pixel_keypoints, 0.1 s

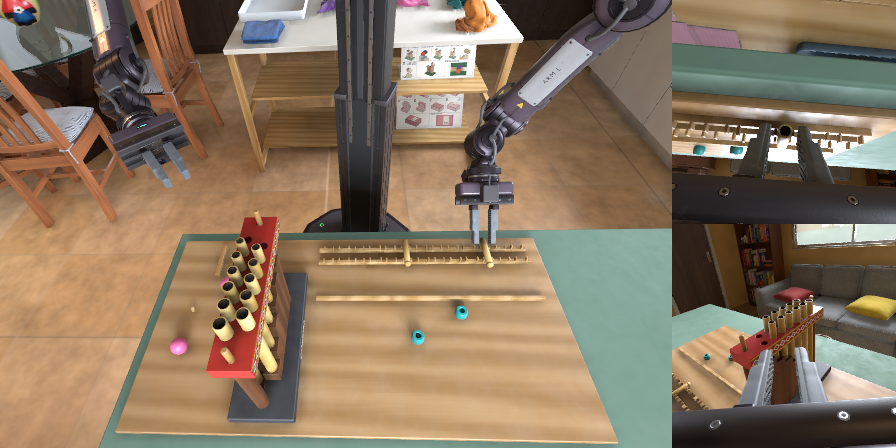R -263 -80 580, 62 68 -40, -79 49 -37, 20. L 323 31 782, 1 100 3, 100 -1 -6, 24. Base. Camera 662, -5 -65 -76

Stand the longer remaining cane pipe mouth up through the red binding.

R309362500 L645438500650519501641519499 B500500500
